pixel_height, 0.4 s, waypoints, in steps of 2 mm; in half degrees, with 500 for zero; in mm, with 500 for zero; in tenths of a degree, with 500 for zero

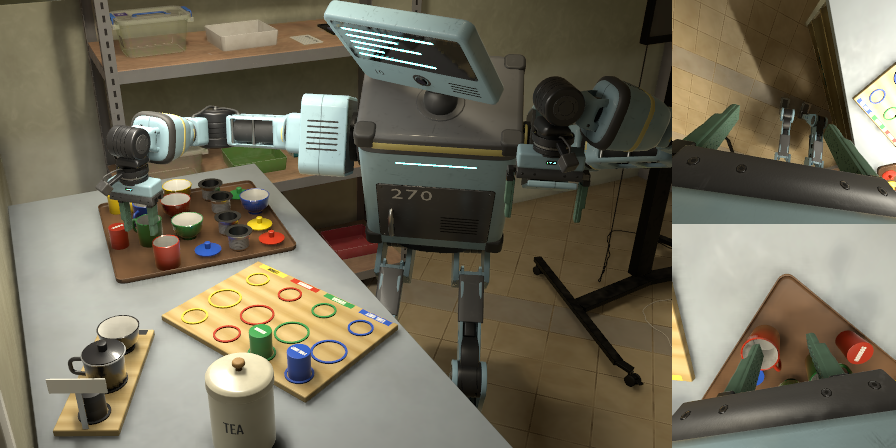R -449 784 1479, 0 100 0, -94 0 33, 57. L 372 597 1181, 0 100 0, -98 0 17, 110. Base. Camera 1654, 0 46 89, 100 0 0

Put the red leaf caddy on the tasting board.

R114214426501511501500 L542211529 B500500500
